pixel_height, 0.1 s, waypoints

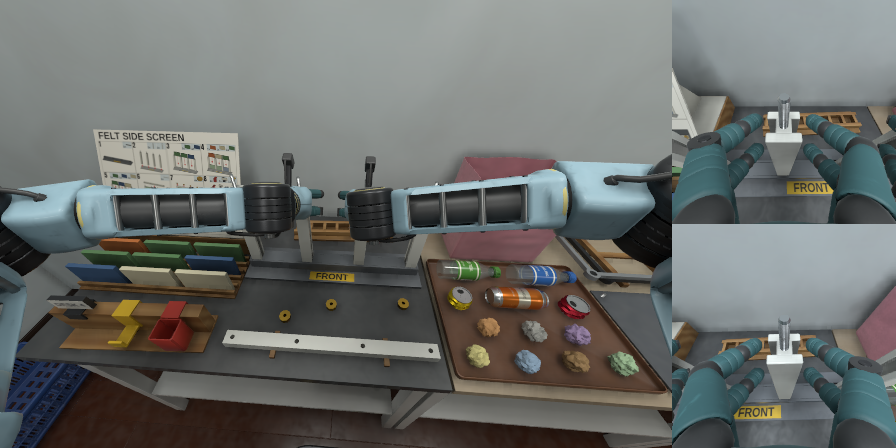R 65 339 438, 7 56 82, 100 0 -8, 44, tips 18 -30 131, 19 30 130, -19 30 131, -19 -31 131. L -83 339 449, 7 56 82, 100 0 -8, 44, tips 18 30 131, 19 -30 131, -19 -31 131, -19 30 131. Base. Head 4 42. Camera 595, 0 68 74, 100 0 0

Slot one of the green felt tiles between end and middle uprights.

R363203258500500500501t500499500i500500500m500501500r500500500 L299201258499500499501t500500499i500500499m500501499r500500499 B500500500 E503500
